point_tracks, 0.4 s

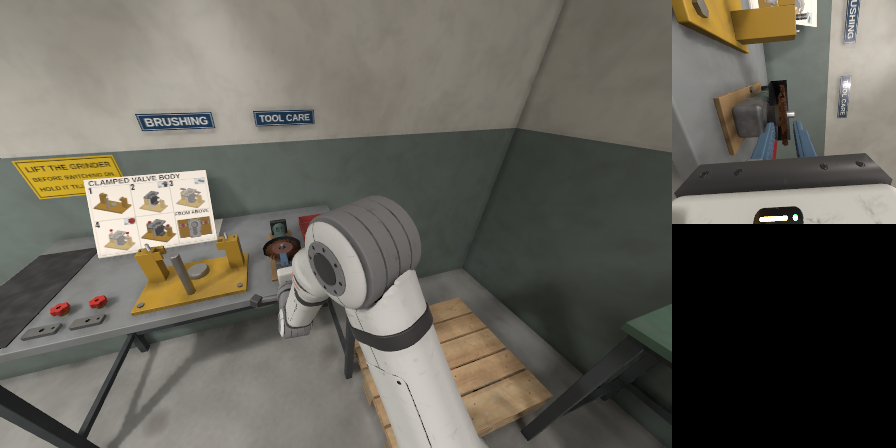R -163 117 712, -30 -49 82, -1 -86 -52, 26. Base. Camera 1367, 0 -85 -52
0: (288.5, 287.7, 0.614)
1: (284.3, 265.6, 0.724)
2: (282.4, 254.4, 0.700)
base: (0.000, 0.000, 0.000)

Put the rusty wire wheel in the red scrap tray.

0: (287.2, 281.6, 0.633)
1: (283.4, 261.0, 0.743)
2: (281.5, 250.0, 0.719)
